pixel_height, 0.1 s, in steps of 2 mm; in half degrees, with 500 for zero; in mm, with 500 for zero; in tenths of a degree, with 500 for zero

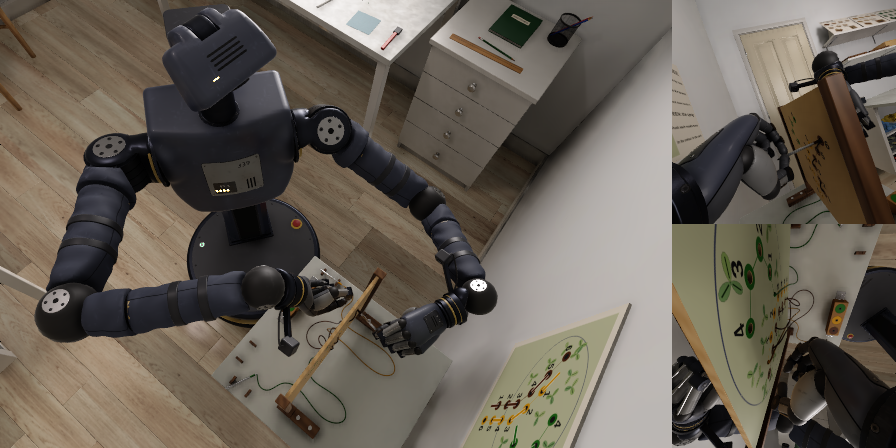R 102 809 232, 94 21 26, -21 98 -6, 7, tips 18 31 106, 18 63 108, 6 44 74, -10 40 66, -22 39 59. L 151 813 157, -75 64 -16, 50 71 50, 0, tips 18 -37 106, 20 -51 108, 7 -44 68, -10 -41 60, -22 -41 55. Base. Camera 1791, 8 89 44, 100 -9 0

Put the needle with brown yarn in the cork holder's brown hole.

R349296491500500500501t500500500i500500500m500500500r500500500l500499499 L373332489500500500501t500497499i501503498m500500500r500500500l500500500 B500500500
